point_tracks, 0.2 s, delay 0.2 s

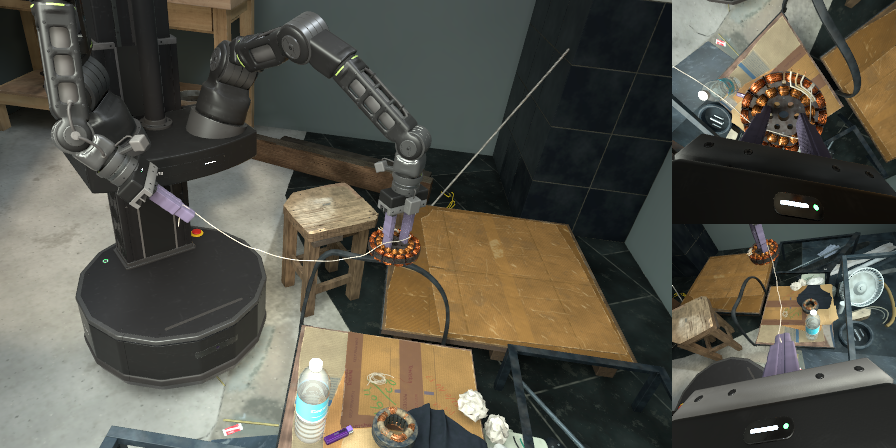R -315 -20 1078, 65 55 52, 19 55 -81, 0. L 148 40 1268, -9 84 54, 85 -22 48, 42. Camera 1212, 9 -84 -54
0: (137.4, 179.9, 1.015)
1: (186.2, 210.8, 1.086)
2: (185.8, 215.9, 1.070)
10: (402.4, 197.2, 1.203)
11: (404.4, 236.0, 1.283)
12: (384.8, 241.9, 1.253)

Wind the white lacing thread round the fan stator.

0: (137.4, 214.0, 1.086)
1: (183.0, 242.0, 1.155)
2: (182.3, 247.2, 1.139)
10: (397.4, 190.0, 1.182)
11: (402.4, 229.5, 1.265)
12: (376.8, 236.1, 1.230)
